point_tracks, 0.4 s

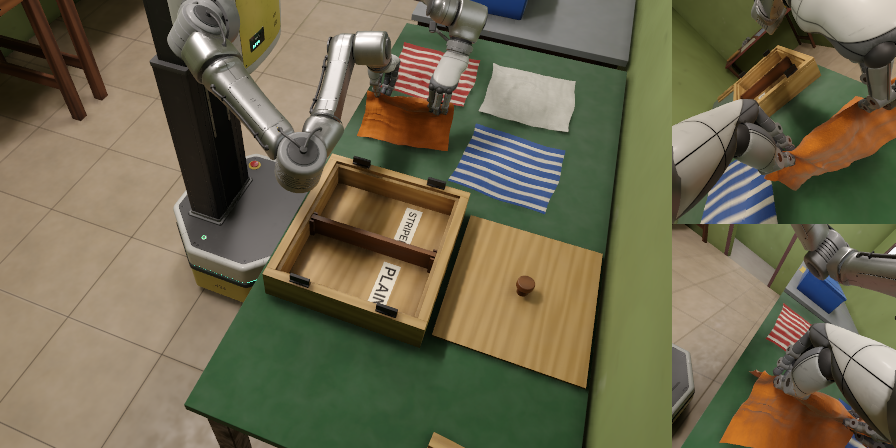R 117 -360 1538, 0 62 78, 43 -70 56, 0, tips 17 43 134, 25 57 136, 6 56 135, -11 52 132. L 261 -305 1494, -2 64 77, 43 -69 59, 0, tips 17 -40 135, 25 -54 135, 6 -54 137, -11 -52 131. Base. Camera 1064, 1 -63 -77
0: (381.2, 51.6, 1.444)
1: (376.7, 91.8, 1.532)
2: (379.6, 87.6, 1.543)
3: (0.017, 0.043, 0.134)
4: (0.025, 0.057, 0.136)
5: (0.006, 0.056, 0.135)
6: (-0.011, 0.052, 0.132)
10: (442.0, 67.8, 1.402)
11: (435.8, 104.6, 1.500)
12: (433.3, 109.0, 1.488)
13: (0.017, -0.040, 0.135)
14: (0.025, -0.054, 0.135)
15: (0.006, -0.054, 0.137)
16: (-0.011, -0.052, 0.131)
base: (0.000, 0.000, 0.000)

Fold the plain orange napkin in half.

0: (383.0, 41.6, 1.437)
1: (378.4, 82.6, 1.525)
2: (381.3, 78.3, 1.536)
3: (0.018, 0.052, 0.131)
4: (0.023, 0.052, 0.134)
5: (0.006, 0.054, 0.134)
10: (445.0, 58.0, 1.395)
11: (438.5, 95.6, 1.492)
12: (436.0, 99.9, 1.481)
13: (0.018, -0.054, 0.131)
14: (0.023, -0.046, 0.133)
15: (0.006, -0.049, 0.134)
